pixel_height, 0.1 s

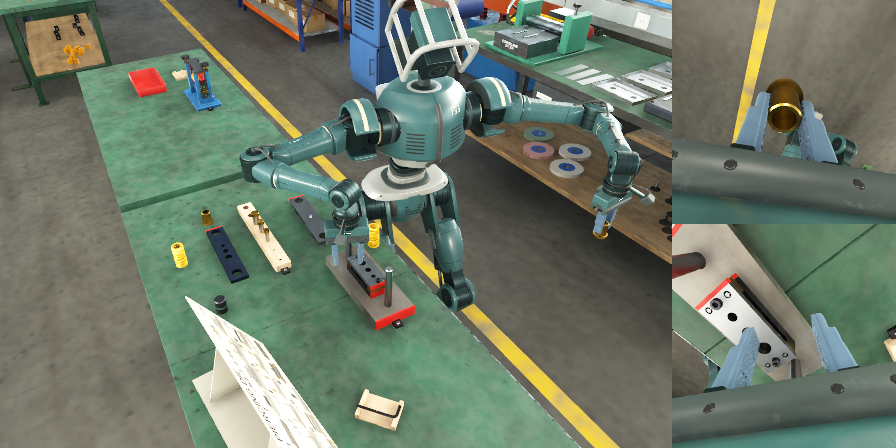R -4 931 1068, 1 100 0, -100 1 -5, 53. L 723 946 1194, 0 100 0, -85 0 -53, 29. Base. Camera 1067, -2 61 80, 100 4 0

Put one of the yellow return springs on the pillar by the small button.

R324254137500501500500 L601225122500500500472 B500500500
